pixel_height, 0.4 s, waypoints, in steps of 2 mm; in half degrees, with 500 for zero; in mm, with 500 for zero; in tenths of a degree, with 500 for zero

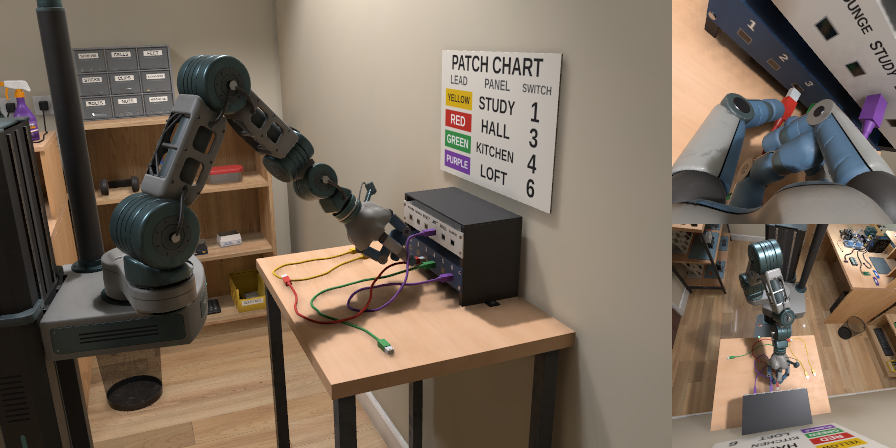R 132 461 1211, 70 69 17, 28 -4 -96, 7, tips 0 -13 158, -14 0 130, 0 14 160, 23 0 97. Base. Camera 1372, -1 30 95, 100 4 0

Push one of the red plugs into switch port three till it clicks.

R406255456498500499493t500511494i497500497m500483491r501500501 B500500500
